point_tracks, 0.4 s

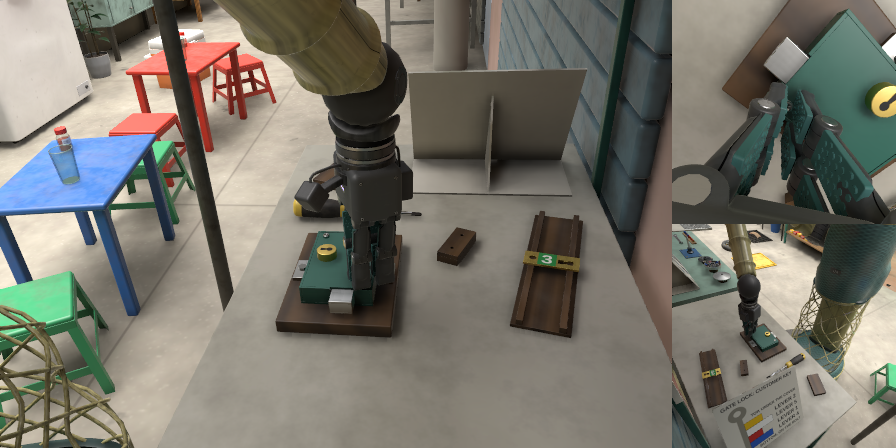R 41 54 707, 6 85 52, -27 -49 83, 8. Camera 1276, -8 -85 -52
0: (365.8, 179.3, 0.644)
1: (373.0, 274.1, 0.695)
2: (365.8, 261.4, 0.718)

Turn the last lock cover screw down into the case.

0: (367.0, 179.5, 0.642)
1: (370.9, 272.9, 0.696)
2: (370.3, 263.0, 0.713)
